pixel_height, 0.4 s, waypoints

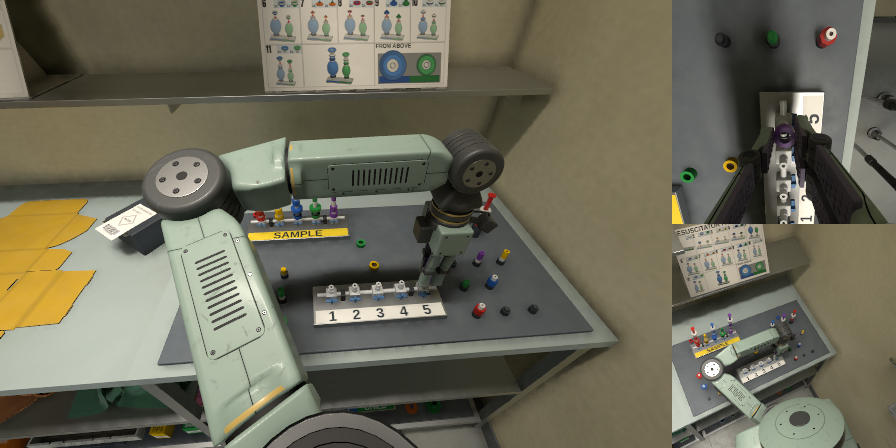R 182 439 342, 0 100 0, 7 0 -100, 21. Base. Camera 535, 0 67 74, 100 0 0

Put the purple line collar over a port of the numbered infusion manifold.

R425275081500500500497 B500500500
